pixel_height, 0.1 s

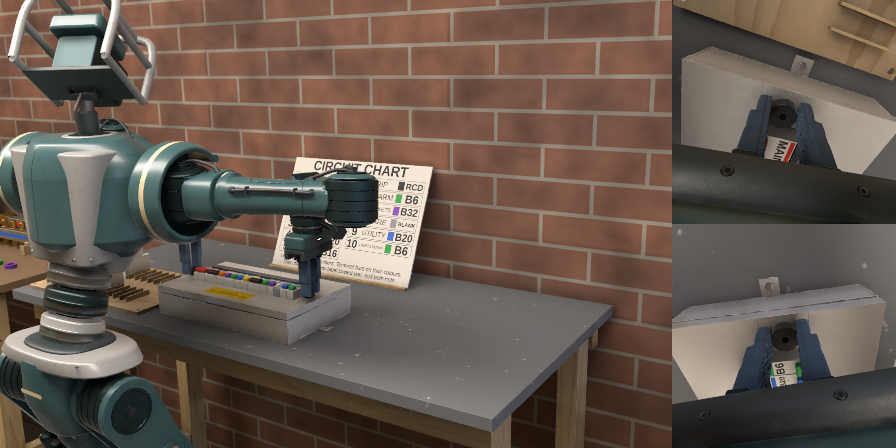R -68 489 1523, 0 100 0, -50 0 -86, 23. L -348 491 1722, 0 100 0, 51 0 86, 24. Base. Camera 569, -1 23 97, 100 3 0

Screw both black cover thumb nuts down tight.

R309288080500554500495 L192265078500553500494 B500500500
